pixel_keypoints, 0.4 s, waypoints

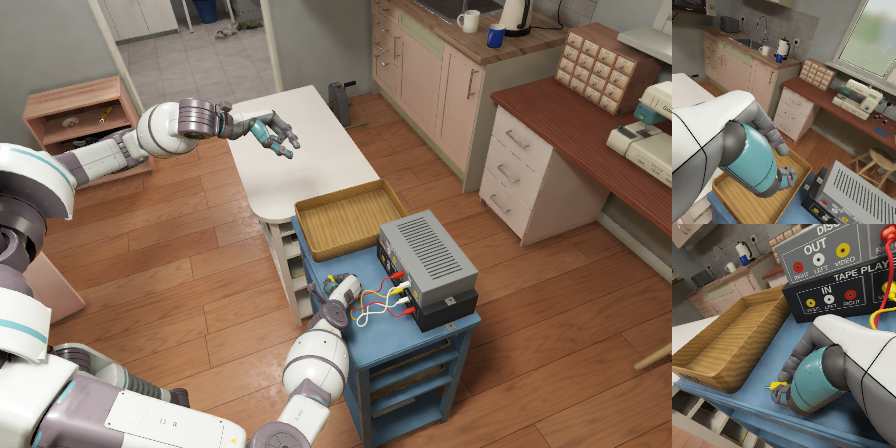R -8 180 1370, -37 -9 93, 88 -37 31, 0, tips 24 44 153, 24 72 155, 9 54 81. L -122 -203 1162, 74 61 28, -33 69 -65, 9, tips 21 -38 153, 23 -79 155, 9 -55 93. Base. Camera 1113, -7 -70 -71

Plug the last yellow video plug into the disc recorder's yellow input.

R509594490492583491500577493t499517494i503483494m500501498 L419340500452391498457380502t500500500i500500500m500500500 B500500500
